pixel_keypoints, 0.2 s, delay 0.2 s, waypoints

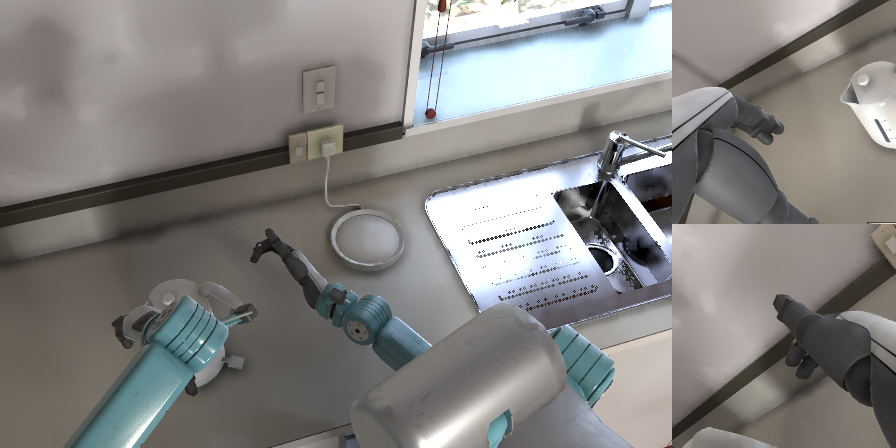R -150 87 1467, -100 8 -5, -9 -79 60, 0, tips 64 96 80, 23 81 105, 5 84 111. L -235 185 1124, -2 65 76, 75 52 -42, 96, tips 15 12 123, 21 -106 124, 4 -106 125. Camera 2179, 2 -65 -76

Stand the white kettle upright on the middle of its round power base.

R478572503409583503410569504t500500500i500500501m500500500 L312628500354741500298666500
